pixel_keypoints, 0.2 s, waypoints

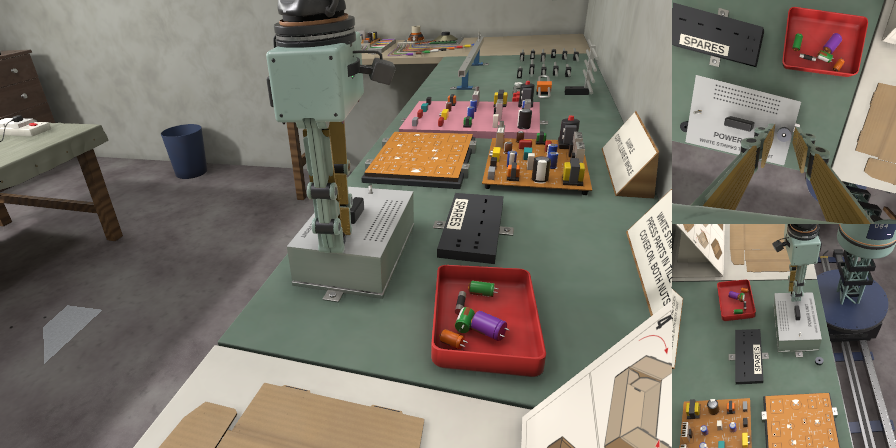R -2 4 664, 9 87 48, -23 48 -84, 38. Camera 417, -9 -87 -48

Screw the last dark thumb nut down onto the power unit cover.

R489376499502487499493517499
